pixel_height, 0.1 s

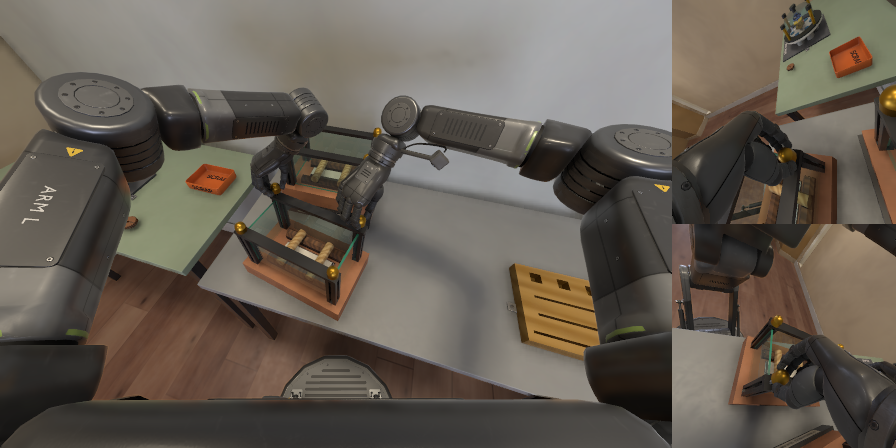R 60 420 346, 0 100 0, -75 0 -66, 18, tips 15 31 124, 22 65 126, 4 64 126, -13 58 122, -28 60 109. L -165 426 467, 1 100 0, 99 0 12, 18, tips 15 -28 125, 21 -61 126, 4 -62 126, -13 -55 122, -27 -56 110. Base. Head 0 51. Camera 654, 0 79 62, 100 0 0

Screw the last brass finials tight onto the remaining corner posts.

R361218234500500500486t501513496i499492498m500495498r500500500l500500500 L274186223500500500485t501484495i499511497m500504498r500500500 B500500500 E500500
